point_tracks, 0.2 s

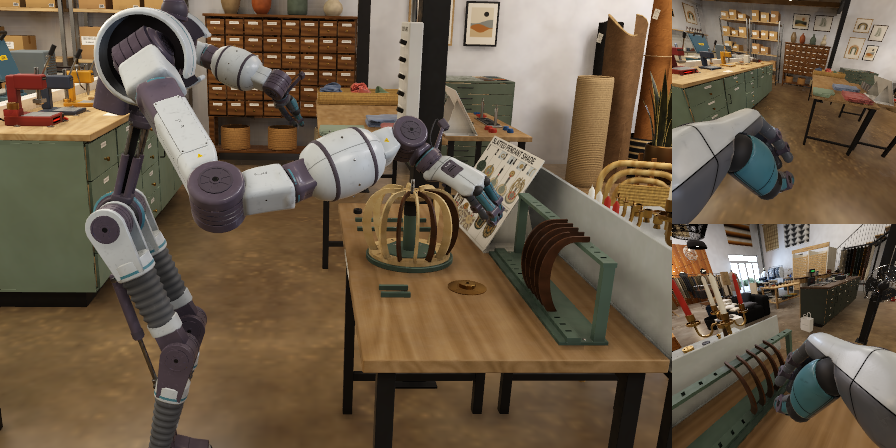R 343 -22 1529, 53 71 46, 46 21 -86, 14, tips 21 41 154, 34 76 155, 9 75 154. L -146 -399 2630, 49 67 57, 51 31 -80, 14, tips 22 -41 153, 34 -75 155, 9 -75 154. Base. Camera 1437, 2 -96 -29
0: (463.4, 173.4, 1.474)
1: (482.1, 211.7, 1.543)
2: (491.9, 214.7, 1.514)
3: (0.021, 0.041, 0.154)
4: (0.034, 0.076, 0.155)
5: (0.009, 0.075, 0.154)
10: (280.9, 96.6, 2.562)
11: (299.4, 121.3, 2.616)
12: (295.3, 119.7, 2.643)
13: (0.022, -0.041, 0.153)
14: (0.034, -0.075, 0.155)
15: (0.009, -0.075, 0.154)
base: (0.000, 0.000, 0.000)

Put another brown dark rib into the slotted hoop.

0: (482.8, 175.8, 1.453)
1: (505.2, 216.5, 1.510)
2: (513.2, 219.7, 1.478)
10: (280.9, 96.7, 2.562)
11: (299.3, 121.3, 2.616)
12: (295.3, 119.7, 2.643)
14: (0.033, -0.075, 0.155)
15: (0.008, -0.074, 0.154)
